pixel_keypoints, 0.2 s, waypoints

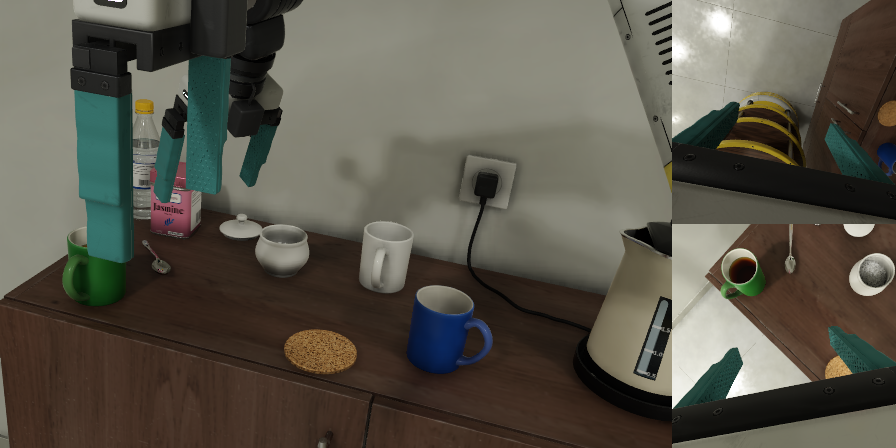R -157 -53 856, -32 73 60, 75 -19 63, 110. L -111 -14 447, -11 91 40, 27 -36 89, 110. Camera 1363, 11 -91 -40

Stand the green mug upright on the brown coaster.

R357335519289458530385437519 L329179500
